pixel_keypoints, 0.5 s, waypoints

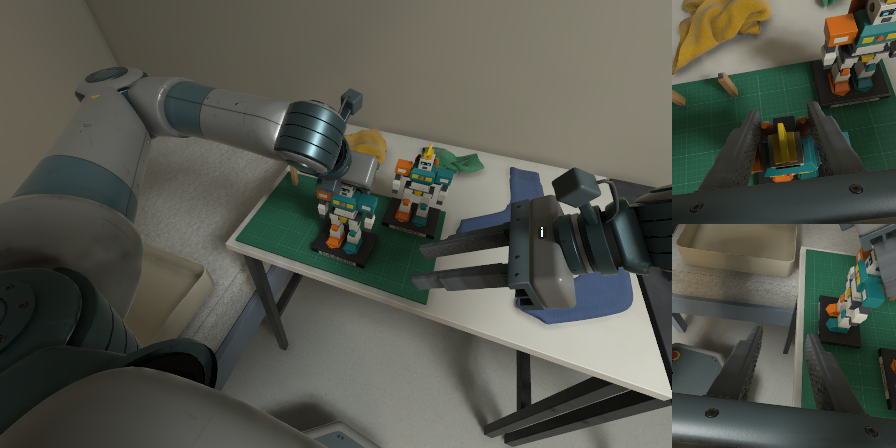R 131 60 438, -69 22 69, 39 -69 61, 47. L 34 -81 619, 25 9 96, 92 29 -26, 51. Camera 576, 0 -66 -75

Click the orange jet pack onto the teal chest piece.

R680540500 L502405475535440477497425482
